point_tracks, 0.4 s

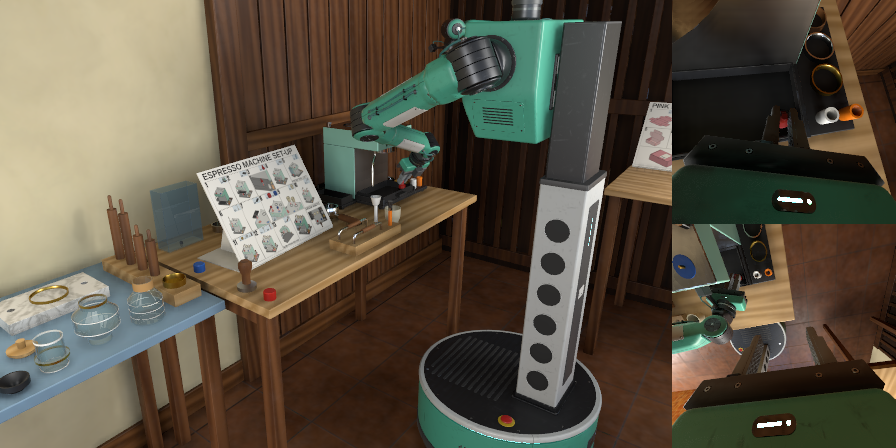R 426 -511 1963, 1 94 35, 64 -28 72, 61. L 256 -170 2020, -33 53 78, 83 -22 51, 12. Base. Camera 628, -2 -94 -35
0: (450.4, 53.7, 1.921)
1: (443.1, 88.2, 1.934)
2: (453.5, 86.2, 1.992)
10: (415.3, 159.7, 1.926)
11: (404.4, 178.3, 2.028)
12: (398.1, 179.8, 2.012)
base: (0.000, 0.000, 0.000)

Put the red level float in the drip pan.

10: (415.1, 162.2, 1.930)
11: (403.1, 180.9, 2.029)
12: (399.0, 181.8, 2.018)
